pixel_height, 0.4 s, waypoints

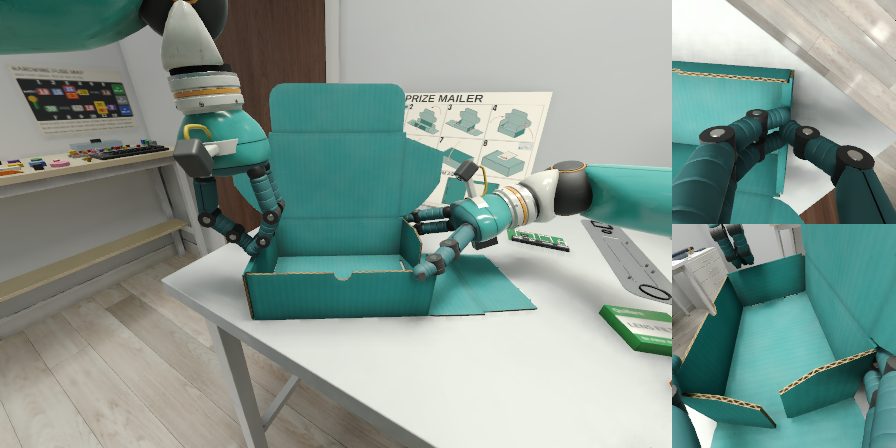R 95 193 314, -93 36 -3, 4 18 98, 126, tips 0 -93 134, 12 78 145, -12 73 147. L -105 157 262, 9 100 0, -99 9 -4, 0, tips 0 5 144, 12 -3 146, -12 -5 145. Base. Head -3 27. Camera 251, 0 45 89, 100 0 0

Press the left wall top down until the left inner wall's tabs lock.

R398244055501500500500t500506505i500500500m500496502 L253248082499501507501t500500500i500500500m500501500
